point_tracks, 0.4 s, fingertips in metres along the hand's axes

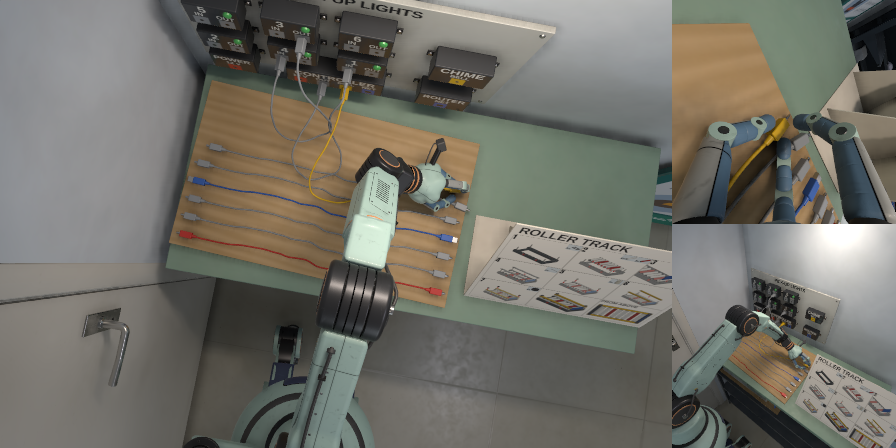R 277 -80 1142, 76 9 64, 27 86 -44, 25, tips 0 -20 146, 18 10 147, -18 10 146. Base. Camera 2015, 2 -8 -100
0: (420.4, 181.1, 1.065)
1: (450.3, 180.8, 1.152)
2: (457.5, 196.7, 1.132)
3 thumb: (0.000, -0.020, 0.146)
4 index: (0.018, 0.010, 0.147)
5 middle: (-0.018, 0.010, 0.146)
base: (0.000, 0.000, 0.000)

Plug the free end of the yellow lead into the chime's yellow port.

0: (421.6, 182.2, 1.070)
1: (452.0, 183.2, 1.155)
2: (457.9, 196.1, 1.139)
3 thumb: (0.000, -0.016, 0.146)
4 index: (0.014, 0.007, 0.147)
5 middle: (-0.014, 0.008, 0.147)
